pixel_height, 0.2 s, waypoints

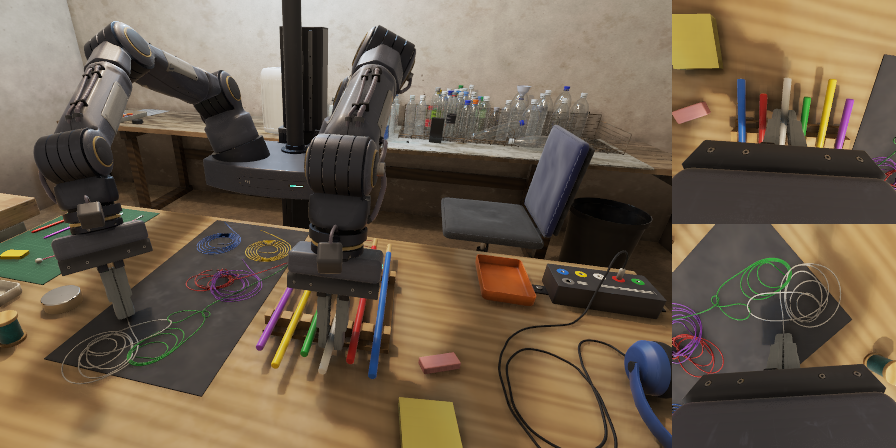R -304 354 427, 21 94 -27, -78 0 -63, 0. L 2 342 363, -4 98 -17, -98 0 19, 9. Camera 368, 1 44 90, 100 -2 0

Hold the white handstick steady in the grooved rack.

R123308013500499500499 L330336025501500500497
